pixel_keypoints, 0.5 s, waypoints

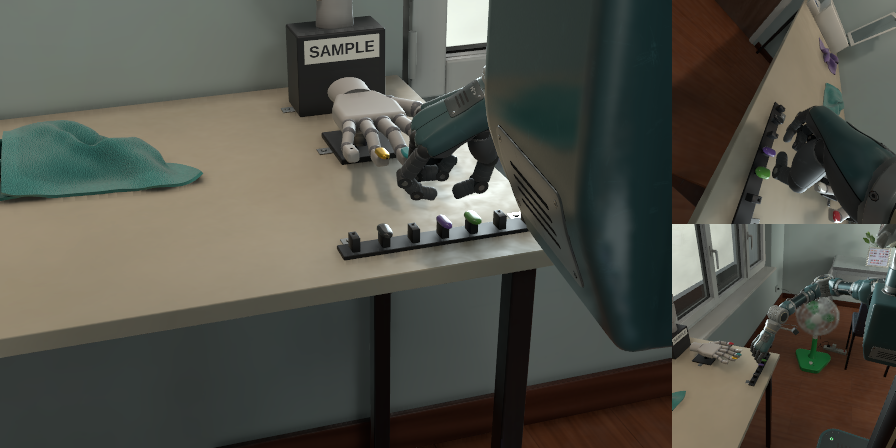R 116 -28 1100, -2 74 67, -99 8 -12, 7, tips 17 31 107, 18 63 108, 6 43 74, -9 40 66, -21 39 60. Base. Camera 534, -2 -89 -46

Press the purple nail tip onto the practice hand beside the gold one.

R627349482618458499590459498t500500500i500500501m500500500r500500500l500500500 B500500500
